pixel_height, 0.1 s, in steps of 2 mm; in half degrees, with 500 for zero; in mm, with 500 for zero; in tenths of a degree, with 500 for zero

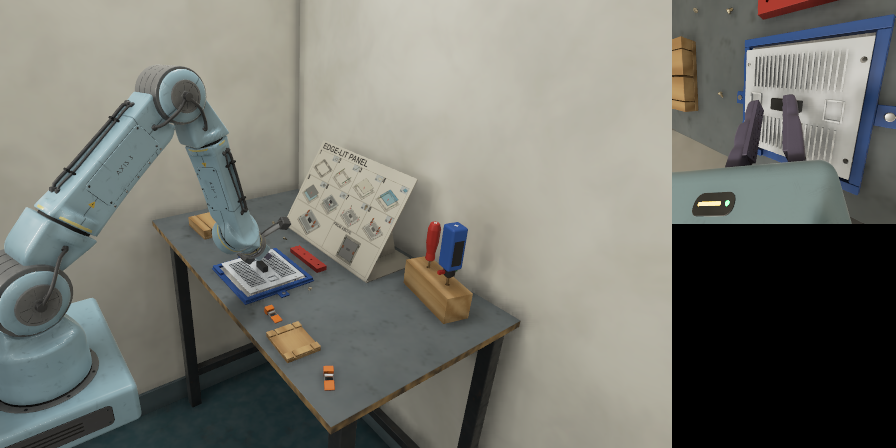R -156 607 1080, 24 67 71, 74 35 -58, 22. Base. Camera 1481, 2 43 90, 100 -4 0

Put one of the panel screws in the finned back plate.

R264252438509487507500 B500500500
